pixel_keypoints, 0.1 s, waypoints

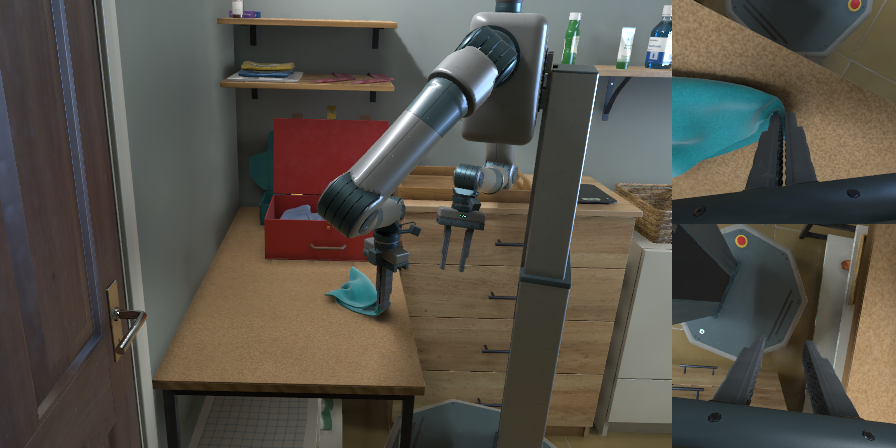R 334 121 1690, -14 97 18, -99 -14 -1, 44. L 124 208 1549, -2 94 34, 56 30 -78, 4. Base. Camera 1548, 2 -94 -34

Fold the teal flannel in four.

R622502500625564500603559500 L545549515544612517541608513 B493511508
